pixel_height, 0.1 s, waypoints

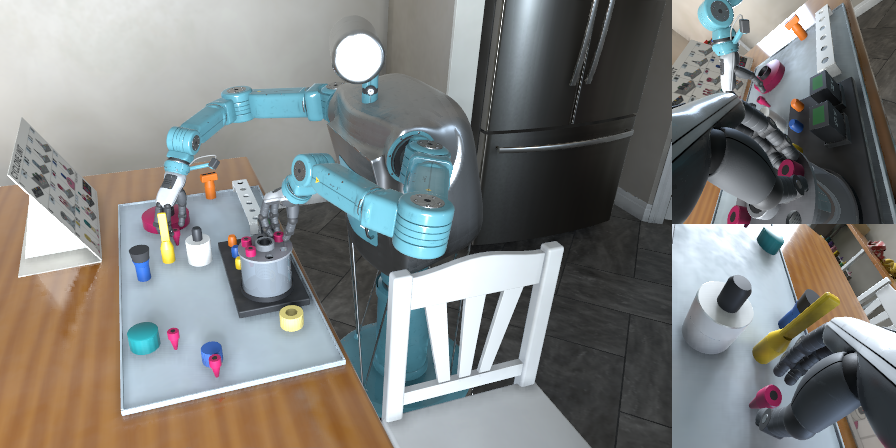R -414 741 1316, 0 100 0, -37 0 -93, 38, tips 15 21 124, 21 73 125, 4 74 125. L -125 659 1141, -7 100 0, 75 5 -66, 18, tips 15 -29 124, 21 -61 125, 3 -64 126. Base. Camera 804, 0 49 87, 100 0 0

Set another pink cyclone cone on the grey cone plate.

R174228055500500500482t500509500i500489500m500488500 L279229153500500500505t500503500i500498500m500497500 B501500500
